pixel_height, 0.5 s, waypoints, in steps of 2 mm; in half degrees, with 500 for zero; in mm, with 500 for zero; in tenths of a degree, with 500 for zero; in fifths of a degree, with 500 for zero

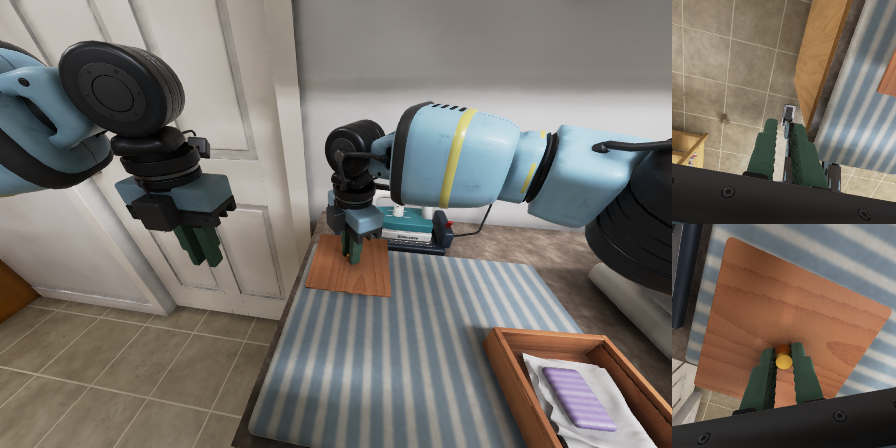R 30 306 331, 0 100 0, 46 0 -89, 17. L -190 227 241, 0 100 -1, 99 0 -15, 15. Base. Head 8 35. Camera 1270, 0 58 82, 100 0 0

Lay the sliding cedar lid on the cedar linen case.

R354253487499500500483 L205255522 E501499
